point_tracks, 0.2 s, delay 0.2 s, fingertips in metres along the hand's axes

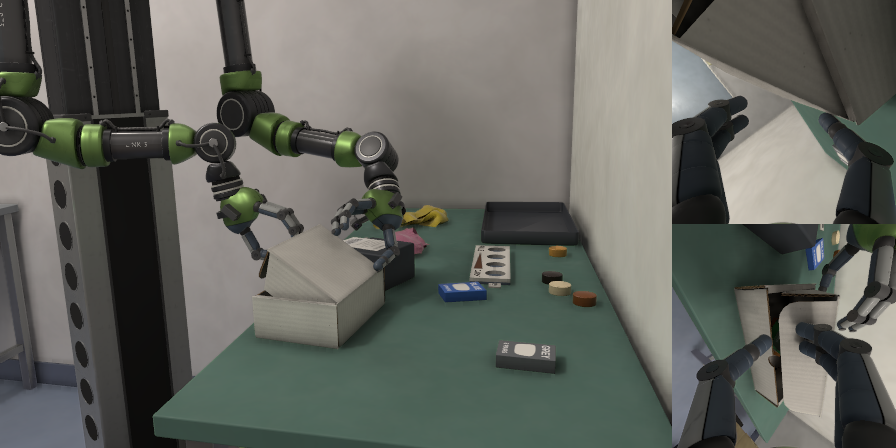R -86 44 1102, 78 62 -13, 54 -76 -36, 28, tips 0 -22 145, 12 21 147, -12 24 146. L 44 37 1061, -39 57 -73, 69 70 18, 79, tips 0 48 146, 12 -47 147, -12 -48 147. Base. Camera 374, -4 -98 -20
0: (238.4, 206.7, 1.118)
1: (281.2, 256.6, 1.110)
2: (294.6, 237.1, 1.093)
3 thumb: (0.000, -0.022, 0.145)
4 index: (0.012, 0.021, 0.147)
5 middle: (-0.012, 0.024, 0.146)
10: (382.5, 207.0, 1.148)
11: (378.8, 263.5, 1.070)
12: (340.5, 224.6, 1.053)
13 thumb: (0.000, 0.048, 0.146)
14 index: (0.012, -0.047, 0.147)
15 middle: (-0.012, -0.048, 0.147)
base: (0.000, 0.000, 0.000)

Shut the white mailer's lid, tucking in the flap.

0: (245.7, 187.6, 1.093)
1: (287.0, 240.9, 1.088)
2: (302.8, 220.2, 1.070)
3 thumb: (0.000, -0.023, 0.146)
5 middle: (-0.012, 0.028, 0.148)
10: (381.4, 211.0, 1.151)
11: (378.1, 270.3, 1.074)
12: (336.9, 226.1, 1.054)
13 thumb: (0.000, 0.059, 0.145)
14 index: (0.012, -0.048, 0.147)
base: (0.000, 0.000, -0.001)
